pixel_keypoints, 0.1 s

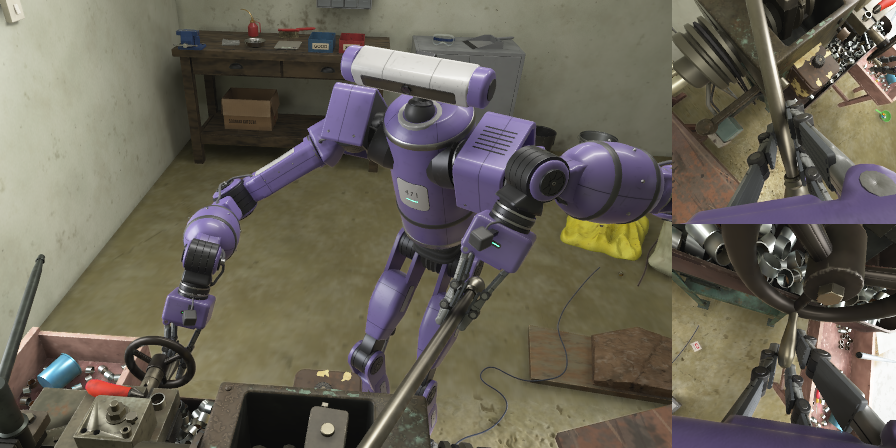R -346 307 1095, -27 96 9, -96 -26 -8, 16. L 195 142 818, -39 87 30, -81 -48 35, 18. Camera 894, 2 -85 -53

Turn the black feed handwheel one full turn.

R356634498350715498336710498 L657537498615629494627639502
